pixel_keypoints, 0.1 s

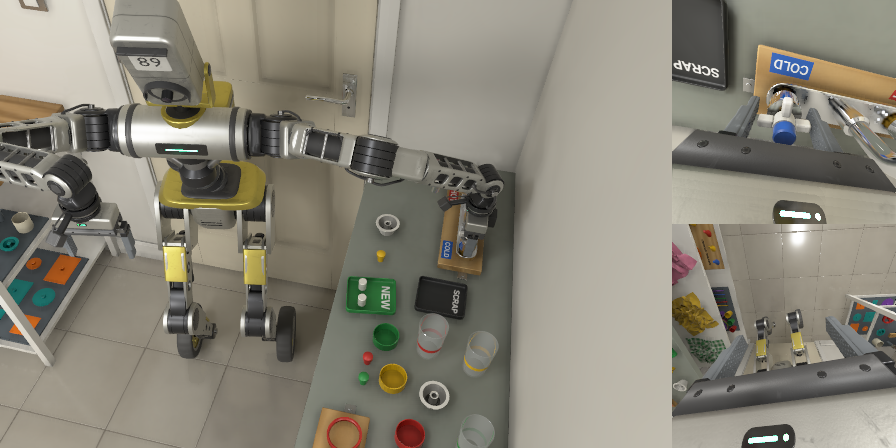R -474 54 1184, -2 66 75, -100 -4 1, 110. L 334 42 1464, -2 66 75, 23 -73 65, 66. Camera 1190, 2 -66 -75

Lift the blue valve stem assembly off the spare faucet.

R249478500298540500235536500 L641475500640509496623539504
